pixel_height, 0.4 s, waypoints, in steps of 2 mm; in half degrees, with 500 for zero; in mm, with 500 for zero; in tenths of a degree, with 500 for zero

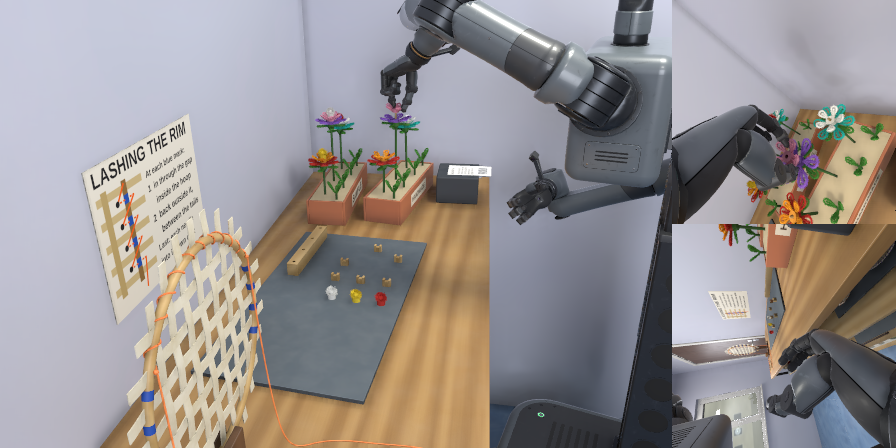R 440 550 1335, -9 -44 -89, -83 53 -18, 50, tips 17 13 124, 27 79 125, 6 80 125, -16 80 121. L 141 364 1545, -13 99 -6, 68 4 -74, 14, tips 17 -25 123, 25 -67 125, 6 -44 67, -13 -42 60. Base. Camera 1491, -2 41 91, 100 5 0

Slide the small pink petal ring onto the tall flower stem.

R530195471500500500501t500499500i500501500m500500500r500500500 L396106560500500500487t501496499i500505499m500500500r500501501 B500500500
